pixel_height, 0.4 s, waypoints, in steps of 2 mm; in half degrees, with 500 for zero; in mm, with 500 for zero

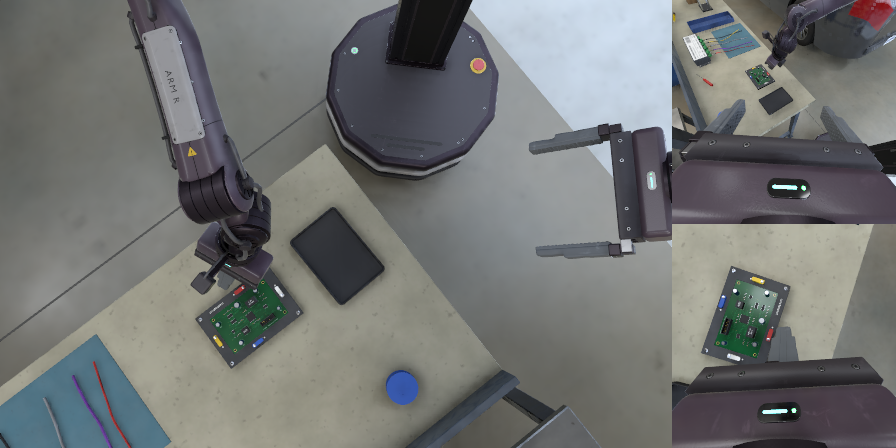R -199 901 6, -32 86 -40, -86 -9 50, 0. L 232 593 98, -83 56 -3, -1 5 100, 110. Camera 1773, -1 99 11, 100 1 0

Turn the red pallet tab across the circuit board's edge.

R224280435500500500501 L544198590
